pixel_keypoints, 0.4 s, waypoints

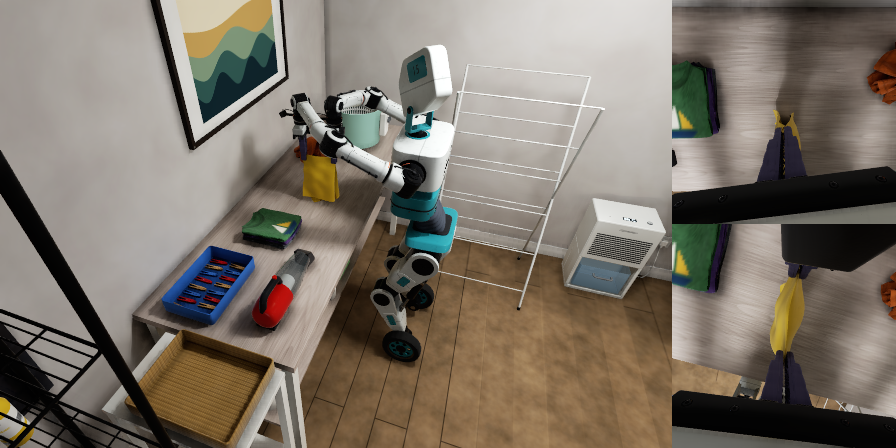R -9 -285 1784, 0 77 63, 20 -62 76, 5. L -143 -303 1806, 2 78 63, 20 -62 76, 3. Base. Camera 1111, 0 -78 -62

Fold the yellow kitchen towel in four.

R495365504494401508495399502 L464364491465398496465403490 B500500500
